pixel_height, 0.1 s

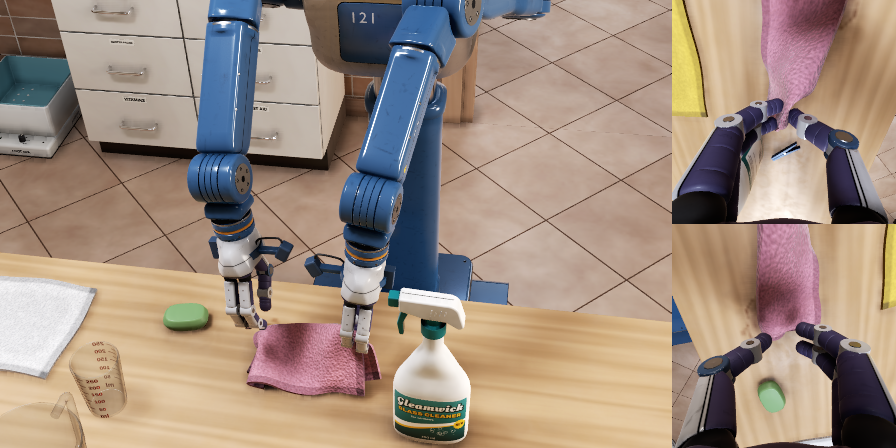R -164 1024 983, 14 98 -16, -30 -11 -95, 26, tips 0 -22 146, 12 21 146, -12 21 146. L -16 1021 925, -11 99 -10, 19 12 97, 6, tips 0 12 145, 12 -8 147, -12 -14 146. Camera 1113, -3 66 75, 100 5 0

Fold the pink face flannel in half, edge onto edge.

R265309084502506493501t500500500i500501500m500501500 L357335092500500500494t500492497i500508497m500505499
